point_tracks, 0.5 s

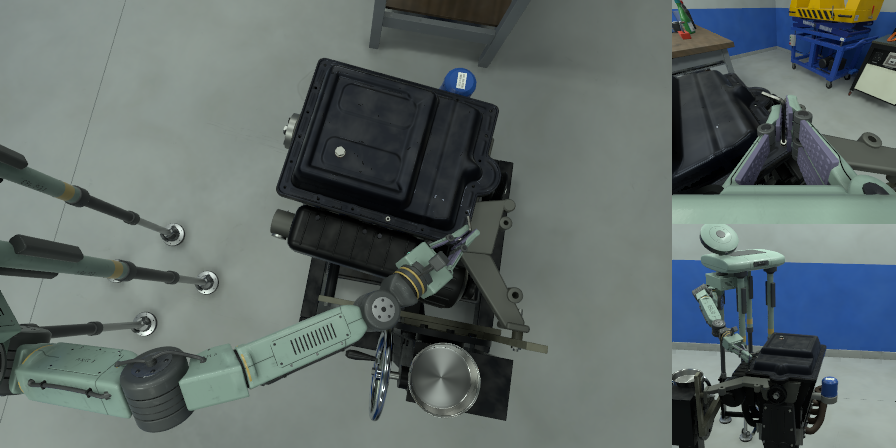R 253 23 879, 75 -53 40, 62 77 -14, 4. Camera 1885, 0 -17 -99
0: (423.0, 269.3, 0.831)
1: (460.0, 229.8, 0.881)
2: (468.0, 239.2, 0.878)

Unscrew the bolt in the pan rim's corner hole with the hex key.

0: (429.7, 275.8, 0.824)
1: (461.3, 231.3, 0.876)
2: (469.0, 238.4, 0.874)
